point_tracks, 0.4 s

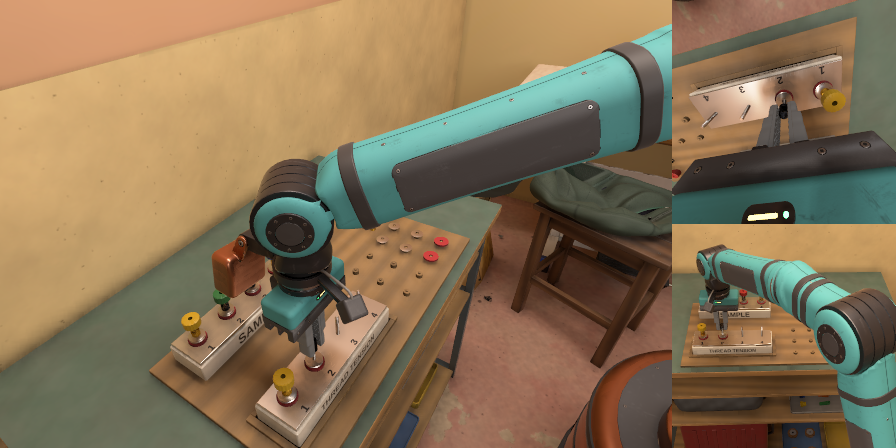R -33 163 556, 4 81 59, -56 51 -65, 12. Camera 1279, -4 -81 -59
0: (303.0, 278.0, 0.485)
1: (317.7, 332.7, 0.567)
2: (303.9, 348.9, 0.546)

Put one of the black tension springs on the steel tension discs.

0: (304.1, 285.6, 0.493)
1: (317.8, 339.3, 0.573)
2: (305.6, 353.9, 0.555)
